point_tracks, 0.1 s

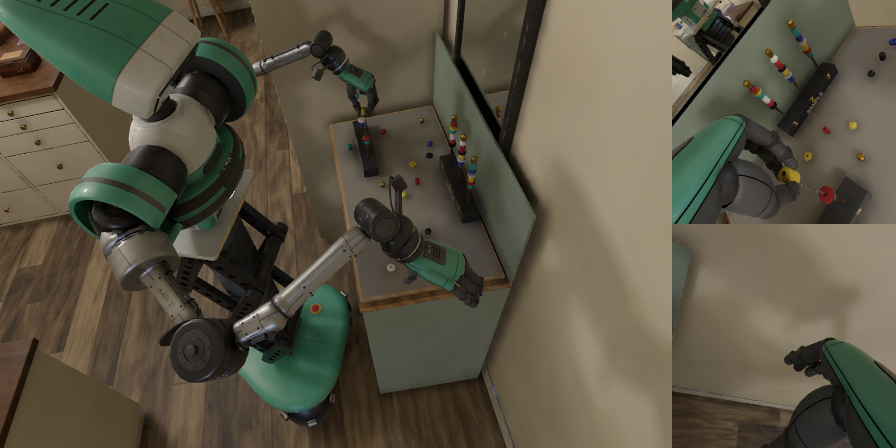R 193 109 783, 14 60 78, 96 10 -25, 96, tips 15 -12 123, 21 106 124, 4 106 125, -13 107 122, -28 104 102. L 81 -343 1271, 14 61 78, -94 -17 30, 7, tips 15 -37 124, 24 -60 125, 7 -57 126, -10 -43 56, -22 -42 50. Base. Camera 1865, -14 -60 -78
0: (443.4, 245.6, 0.689)
1: (408.0, 278.1, 0.797)
2: (472.6, 286.6, 0.768)
3: (0.015, -0.012, 0.123)
4: (0.021, 0.106, 0.124)
5: (0.004, 0.106, 0.125)
6: (-0.013, 0.107, 0.122)
7: (-0.028, 0.104, 0.102)
10: (358.2, 72.9, 1.177)
11: (357.9, 108.0, 1.275)
12: (366.5, 108.8, 1.267)
13: (0.015, -0.037, 0.124)
14: (0.024, -0.060, 0.125)
15: (0.007, -0.057, 0.126)
16: (-0.010, -0.043, 0.056)
17: (-0.022, -0.042, 0.050)
base: (0.000, 0.000, 0.000)

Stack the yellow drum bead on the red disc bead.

10: (357.1, 75.1, 1.186)
11: (358.2, 110.0, 1.283)
12: (364.6, 110.5, 1.276)
13: (0.014, -0.046, 0.121)
14: (0.023, -0.055, 0.124)
15: (0.006, -0.052, 0.123)
16: (-0.011, -0.043, 0.055)
